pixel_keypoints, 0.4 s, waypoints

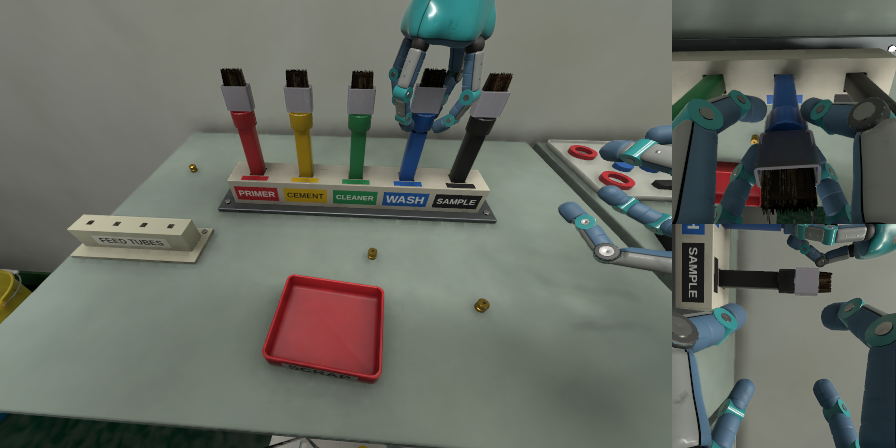R 248 -41 216, -38 -62 69, 62 -72 -30, 68, tips 0 -41 123, 41 0 123, 0 41 123, -41 0 123. L 106 -134 301, -1 69 73, 76 -46 45, 36, tips 0 24 123, 25 0 123, 0 -25 123, -25 0 123. Base. Head 12 46. Camera 268, 0 -69 -72

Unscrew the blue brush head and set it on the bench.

R925589499731486502833363496t500500500i500500500m500500500r500500500 L619138502608341447559334558t500500500i500500500m500500500r500500500 B500500500
